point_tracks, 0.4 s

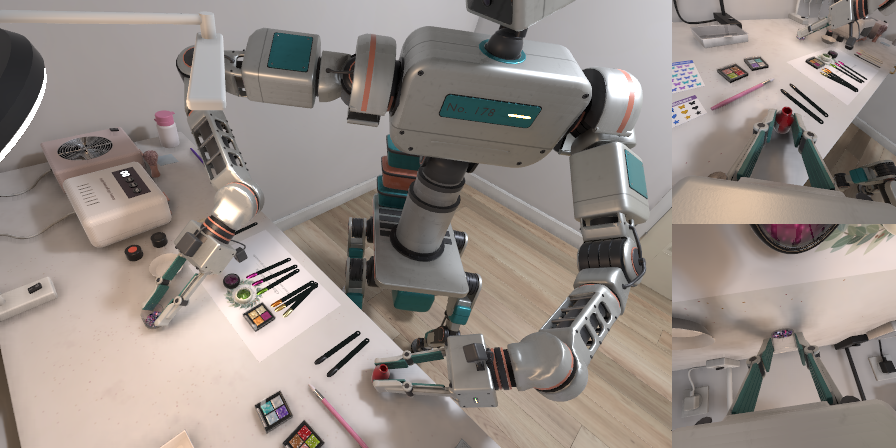R -347 167 669, -59 81 -7, 75 50 -44, 39. L 90 274 623, -91 21 36, 15 -65 75, 28. Camera 633, 11 -74 -66
0: (195.4, 258.1, 0.678)
1: (150.0, 299.1, 0.682)
2: (165.7, 317.4, 0.656)
10: (452.4, 369.8, 0.579)
11: (384.9, 360.9, 0.641)
12: (383.9, 386.7, 0.605)

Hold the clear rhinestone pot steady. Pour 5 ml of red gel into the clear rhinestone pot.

0: (197.5, 250.7, 0.663)
1: (152.1, 294.1, 0.665)
2: (167.0, 310.6, 0.642)
10: (458.6, 364.5, 0.564)
11: (388.9, 357.4, 0.624)
12: (388.1, 380.5, 0.592)
